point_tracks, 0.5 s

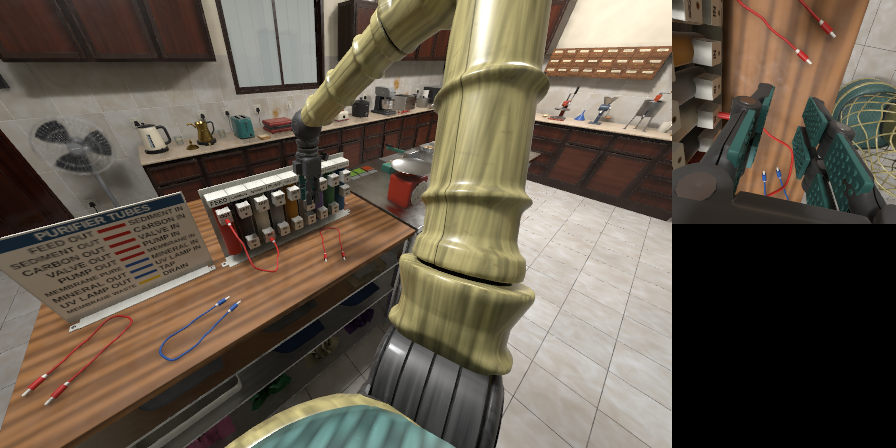R -90 -96 778, -3 81 58, 52 51 -69, 30. Base. Head -54 36. Camera 675, 0 -81 -59
0: (307.4, 161.9, 0.708)
1: (305.9, 192.4, 0.795)
2: (312.2, 198.6, 0.761)
base: (0.000, 0.000, 0.000)
head: (-0.936, 0.636)

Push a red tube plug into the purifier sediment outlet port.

0: (326.4, 162.3, 0.723)
1: (320.6, 193.9, 0.801)
2: (333.5, 196.6, 0.785)
